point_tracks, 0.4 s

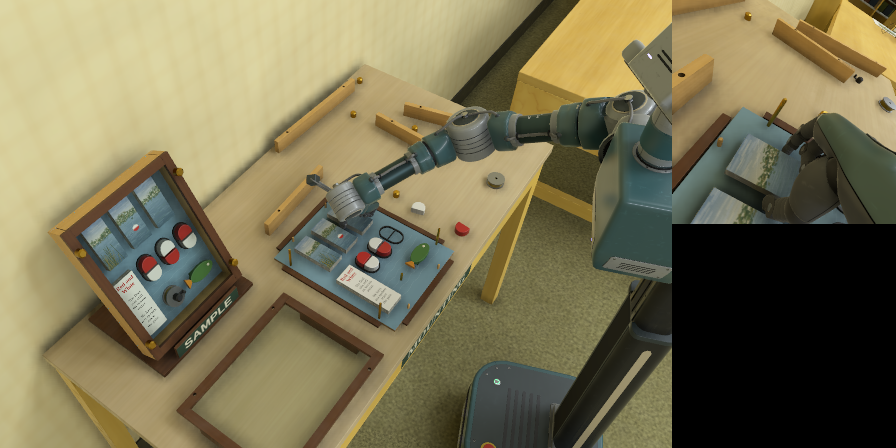R 38 -20 1698, -15 54 83, 56 -64 52, 34, tips 14 13 124, 15 79 126, 6 45 62, -10 42 56, -22 42 51. Base. Camera 1326, 0 -63 -77
0: (358.1, 188.1, 1.599)
1: (344.0, 222.0, 1.684)
2: (355.5, 208.8, 1.712)
3: (0.014, 0.013, 0.124)
4: (0.015, 0.079, 0.126)
5: (0.006, 0.045, 0.062)
6: (-0.010, 0.042, 0.056)
7: (-0.022, 0.042, 0.051)
base: (0.000, 0.000, 0.000)

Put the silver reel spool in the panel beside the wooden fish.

0: (379.3, 169.8, 1.585)
1: (364.5, 208.5, 1.662)
2: (374.1, 191.3, 1.700)
3: (0.015, 0.006, 0.124)
4: (0.015, 0.088, 0.126)
5: (0.006, 0.044, 0.072)
6: (-0.010, 0.040, 0.062)
7: (-0.022, 0.039, 0.056)
